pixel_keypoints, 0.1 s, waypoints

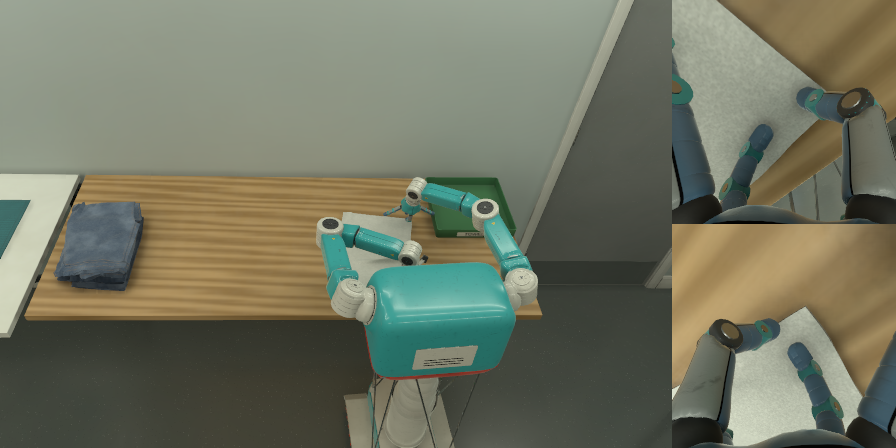R 297 -35 2316, -7 46 88, 3 89 -46, 14, tips 0 -13 123, 104 0 100, 0 13 123, -94 0 111. L 274 249 2048, 9 69 71, 99 -9 -4, 30, tips 0 22 123, 93 0 111, 0 -22 123, -96 0 108. Base. Camera 1643, 4 -70 -71

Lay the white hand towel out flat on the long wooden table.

R576467503569481504570495502t500501499i479500518m500500501r497500497 L573568501580597500564600501t500500500i503500497m500500500r500500499
